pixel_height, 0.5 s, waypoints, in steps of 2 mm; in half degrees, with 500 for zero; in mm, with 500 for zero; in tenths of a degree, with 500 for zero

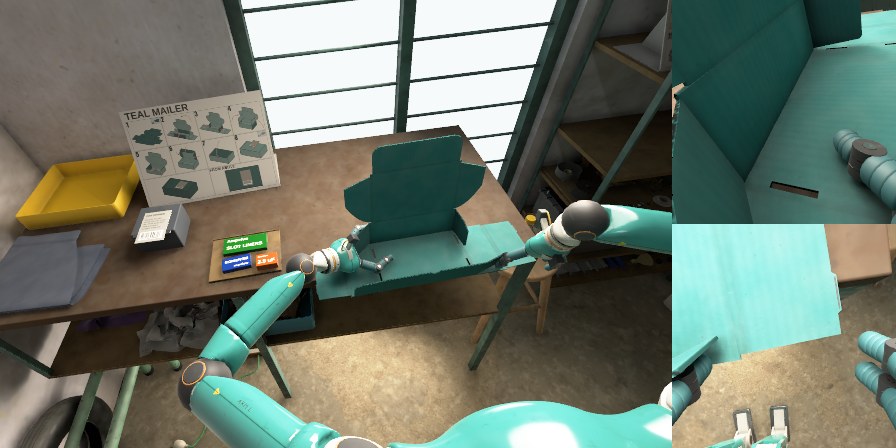R 408 716 520, -5 95 30, 100 5 3, 100, tips 0 -59 145, 12 58 146, -12 58 147. L 64 718 600, 81 29 50, 44 25 -86, 68, tips 0 43 145, 12 -42 147, -12 -42 147. Base. Camera 1562, -5 72 69, 100 7 0

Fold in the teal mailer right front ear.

R496247427492487505501t500500500i500500500m500500500 L379247415501499503502t500505501i500506500m500500500 B500500500
